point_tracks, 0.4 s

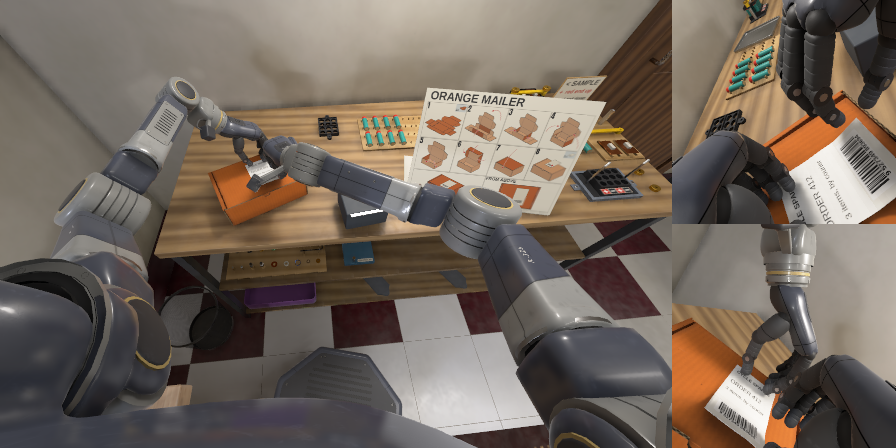R -157 -147 691, -18 25 95, -50 -85 13, 20, tips 15 28 124, 21 63 124, 4 63 124, -13 66 121, -28 68 109. L -232 -189 759, 5 59 80, -88 41 -25, 26, tips 15 -26 124, 21 -67 125, 4 -66 125, -13 -68 122, -27 -70 109. Base. Head 9 57. Camera 629, 0 -54 -84
0: (274.3, 143.2, 0.577)
1: (279.6, 174.1, 0.688)
2: (272.4, 161.6, 0.693)
3: (0.015, 0.028, 0.124)
4: (0.021, 0.063, 0.124)
5: (0.004, 0.063, 0.124)
6: (-0.013, 0.066, 0.121)
7: (-0.028, 0.068, 0.109)
10: (241.9, 121.2, 0.662)
11: (248.1, 161.2, 0.753)
12: (263.0, 155.8, 0.764)
13: (0.015, -0.026, 0.124)
14: (0.021, -0.067, 0.125)
15: (0.004, -0.066, 0.125)
16: (-0.013, -0.068, 0.122)
17: (-0.027, -0.070, 0.109)
base: (0.000, 0.000, 0.000)
head: (0.161, 0.999)

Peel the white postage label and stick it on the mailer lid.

0: (311.9, 118.4, 0.568)
1: (313.9, 159.4, 0.676)
2: (299.1, 138.0, 0.685)
3: (0.015, 0.013, 0.124)
4: (0.021, 0.080, 0.125)
5: (0.004, 0.080, 0.125)
6: (-0.013, 0.080, 0.121)
7: (-0.028, 0.083, 0.109)
10: (242.6, 123.4, 0.669)
11: (247.6, 163.3, 0.759)
12: (263.8, 157.5, 0.771)
14: (0.021, -0.066, 0.125)
15: (0.003, -0.075, 0.129)
head: (0.160, 0.999)
